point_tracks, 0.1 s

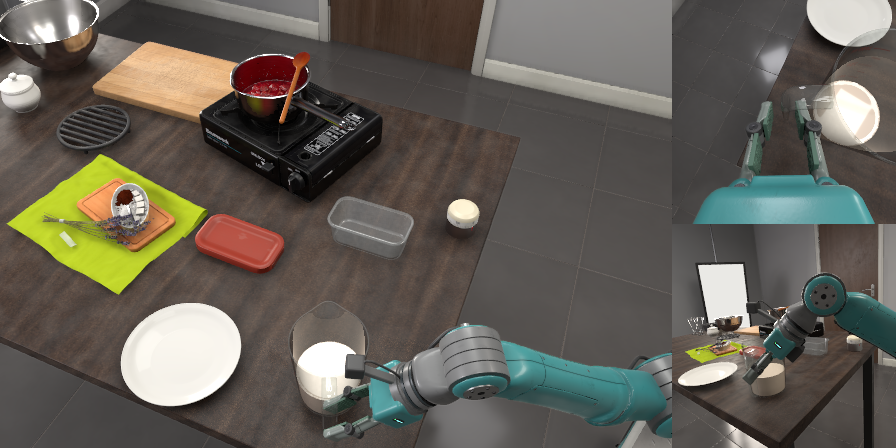R 1 277 851, -72 47 52, -2 -75 66, 29. Camera 1704, 0 -68 -73
0: (401.2, 390.7, 0.789)
1: (336.0, 434.8, 0.835)
2: (335.4, 401.5, 0.867)

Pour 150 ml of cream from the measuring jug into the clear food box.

0: (391.5, 394.6, 0.799)
1: (327.4, 437.9, 0.845)
2: (327.1, 404.9, 0.877)
